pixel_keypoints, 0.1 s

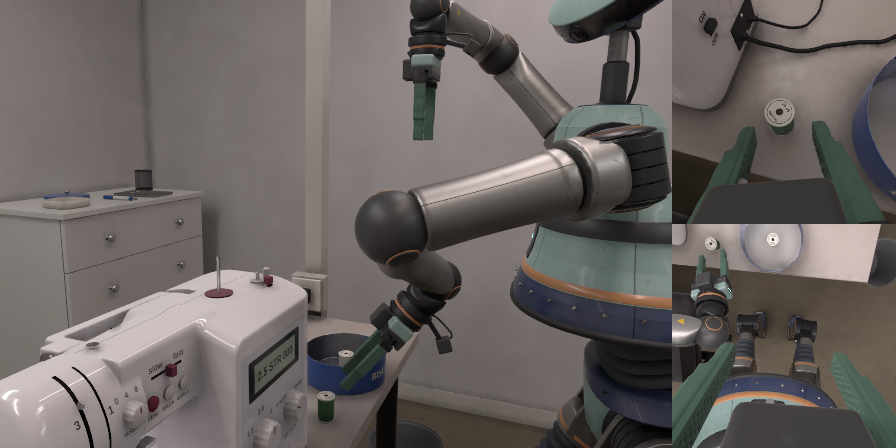R 164 -169 949, -1 98 17, 37 -16 92, 80. L 22 260 872, -67 73 15, 4 -16 99, 46. Camera 488, 1 -98 -17

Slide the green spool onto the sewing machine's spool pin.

R589266500 L559651498512712497511738497
